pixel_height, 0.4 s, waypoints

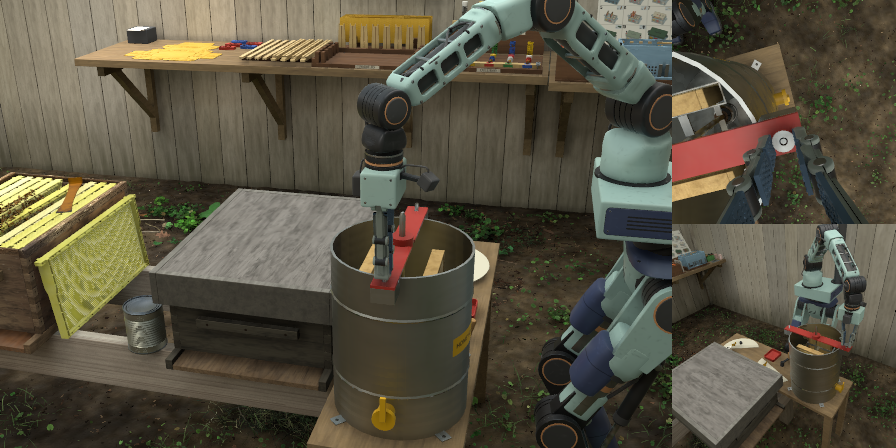R 71 601 1197, 0 100 0, -26 0 -97, 22. Base. Camera 1000, -1 40 92, 100 2 0

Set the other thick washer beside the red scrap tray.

R390218467499500500478 B500500500
